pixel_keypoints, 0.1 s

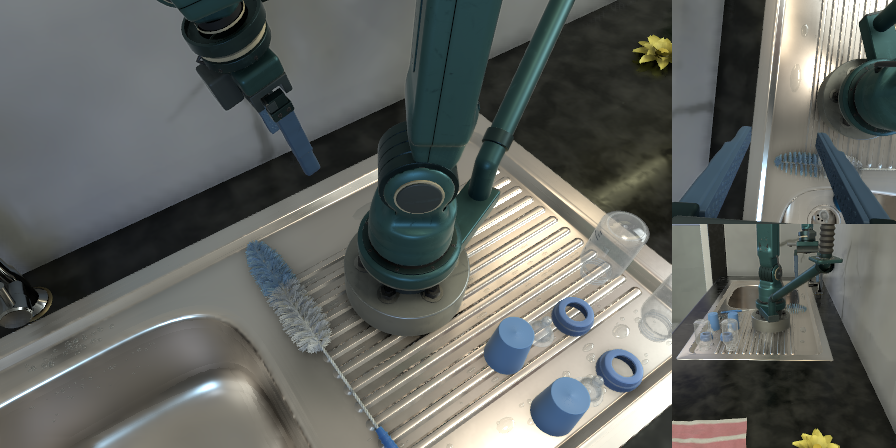R -50 -91 546, 25 46 85, 54 66 -52, 69. Camera 546, -5 -61 -79

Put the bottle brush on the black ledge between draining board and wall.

R407285525451378508460458486
